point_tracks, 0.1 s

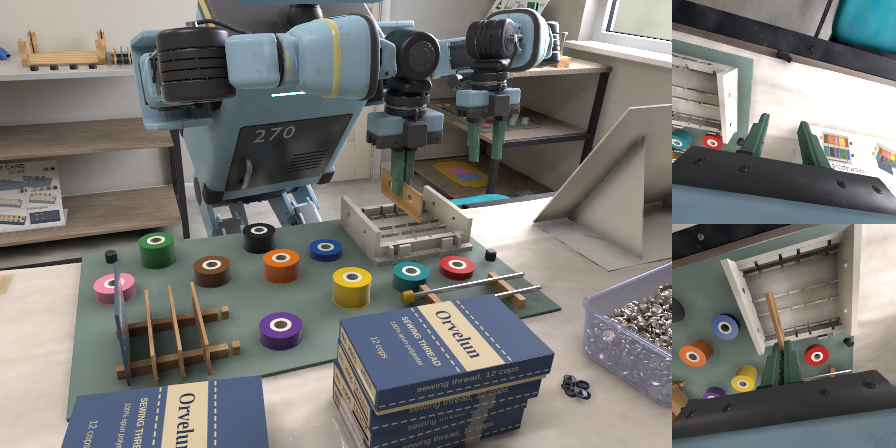R 107 -62 892, -1 92 40, 94 -13 32, 3. L 287 -135 1045, 3 96 29, 94 -13 32, 40. Base. Camera 454, 2 -90 -44
0: (404.6, 112.4, 0.844)
1: (393.9, 186.1, 0.888)
2: (406.4, 184.6, 0.895)
10: (487.5, 88.8, 1.010)
11: (497.7, 151.6, 1.055)
12: (471.0, 154.4, 1.035)
base: (0.000, 0.000, 0.000)

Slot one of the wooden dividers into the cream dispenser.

0: (425.4, 105.2, 0.876)
1: (415.1, 176.8, 0.920)
2: (425.7, 175.5, 0.926)
10: (487.5, 88.7, 1.010)
11: (497.7, 151.5, 1.055)
12: (471.0, 154.3, 1.035)
